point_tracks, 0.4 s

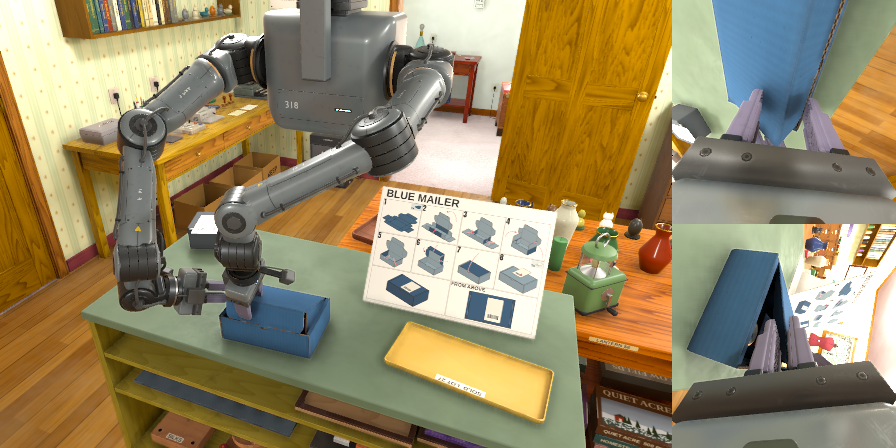R -240 157 1097, 83 9 55, 17 -98 -9, 15. L -189 174 1050, -5 61 79, -31 75 -59, 50. Base. Camera 763, 1 -88 -47
0: (178.7, 290.0, 1.030)
1: (229.9, 298.0, 1.099)
2: (232.2, 283.5, 1.095)
10: (244.1, 273.0, 0.955)
11: (243.0, 315.0, 1.029)
12: (256.0, 288.4, 1.071)
base: (0.000, 0.000, 0.000)

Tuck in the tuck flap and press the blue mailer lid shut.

0: (177.8, 289.8, 1.031)
1: (229.0, 298.6, 1.099)
2: (231.4, 283.2, 1.096)
10: (244.3, 273.1, 0.956)
11: (243.1, 315.1, 1.030)
12: (256.1, 288.6, 1.071)
